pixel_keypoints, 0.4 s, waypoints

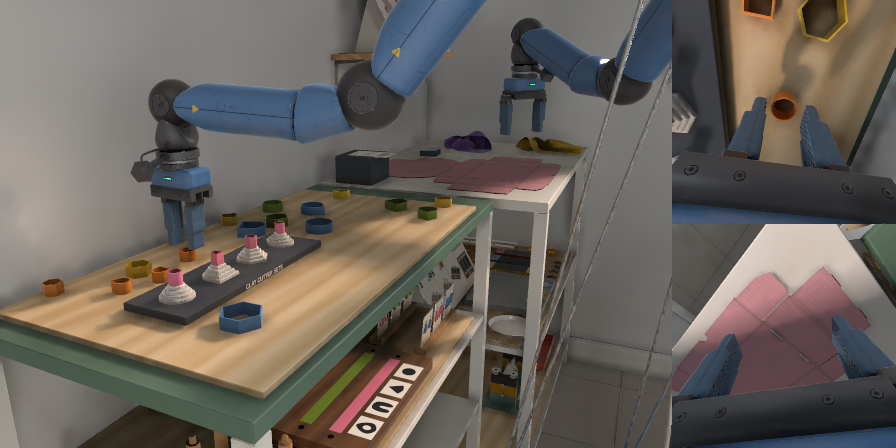R 462 -238 1438, 2 96 28, -89 15 -43, 94. L -252 25 970, 2 96 28, -84 -14 53, 37. Base. Camera 335, -2 -96 -28

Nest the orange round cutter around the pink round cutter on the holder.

R686282500 L345433506340533505363541506 B500500500
